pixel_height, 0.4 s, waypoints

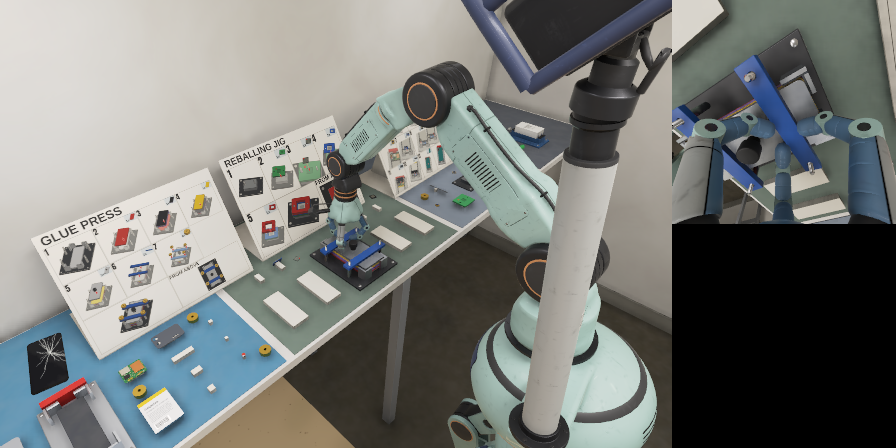R 15 797 992, -1 100 -2, 27 2 96, 25, tips 0 -19 132, 21 12 132, -16 8 130. Base. Camera 839, -1 59 80, 100 1 0

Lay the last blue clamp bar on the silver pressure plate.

R344241041500500500503t500498500i502501500m498501500 B500500500
